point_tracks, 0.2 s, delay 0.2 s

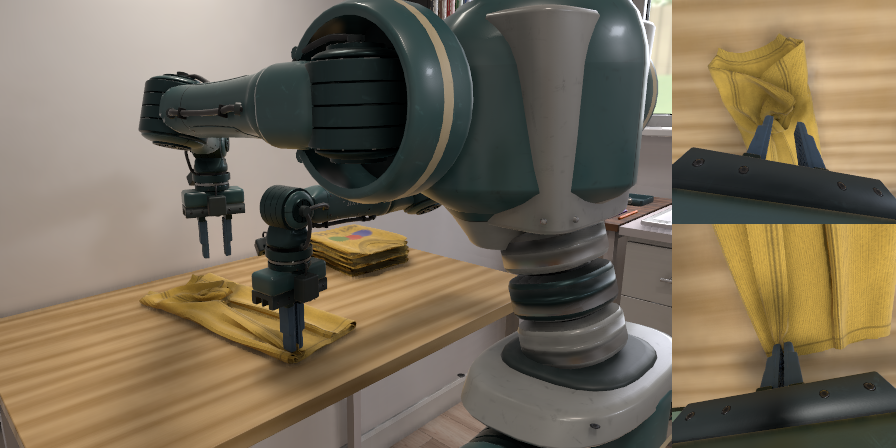R -66 179 807, 2 97 23, 67 -19 71, 3. L -233 51 1032, 1 97 23, 92 -11 39, 31. Base. Camera 1186, -2 -97 -23
0: (288.6, 265.2, 0.779)
1: (286.4, 342.6, 0.798)
2: (297.5, 337.4, 0.815)
10: (211.5, 188.5, 1.004)
11: (228.6, 247.5, 1.042)
12: (202.5, 250.7, 1.022)
base: (0.000, 0.000, 0.000)

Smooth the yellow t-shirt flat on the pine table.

0: (288.6, 265.4, 0.778)
1: (286.0, 343.0, 0.798)
2: (297.9, 337.4, 0.815)
10: (211.1, 191.1, 1.002)
11: (227.2, 249.9, 1.041)
12: (203.1, 253.6, 1.019)
